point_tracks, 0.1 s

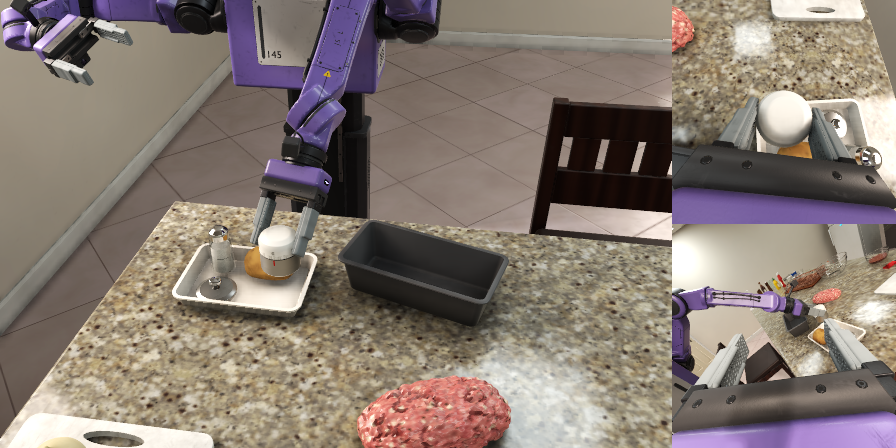R -398 -288 1103, 84 35 -41, -51 76 -41, 94. L -88 29 984, -27 95 -12, -91 -22 36, 61. Camera 703, -2 -82 -57
0: (56.8, 39.2, 1.153)
1: (124.6, 34.1, 1.126)
2: (80.8, 77.4, 1.080)
10: (299.6, 168.0, 0.999)
11: (254.7, 236.1, 0.999)
12: (301.2, 248.1, 0.970)

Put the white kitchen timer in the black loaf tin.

0: (57.2, 38.9, 1.153)
1: (125.0, 33.8, 1.126)
2: (81.2, 77.0, 1.080)
10: (337.4, 150.8, 0.985)
11: (294.6, 220.5, 0.984)
12: (337.0, 230.9, 0.958)
